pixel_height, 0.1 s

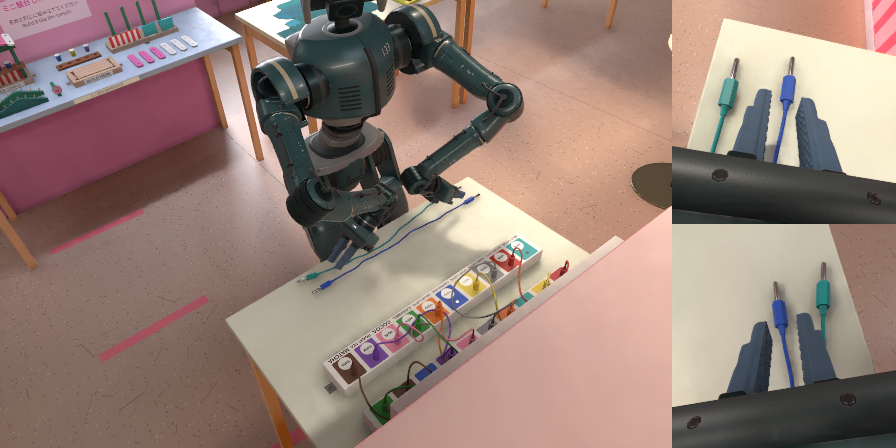R -96 1059 978, -64 62 -46, -58 0 81, 22. L 260 1059 1226, 65 62 43, 55 0 -83, 22. Base. Camera 1119, -6 68 73, 100 9 0

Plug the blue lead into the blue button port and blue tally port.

R334263057500500500500 L458191056500500500500 B500500500
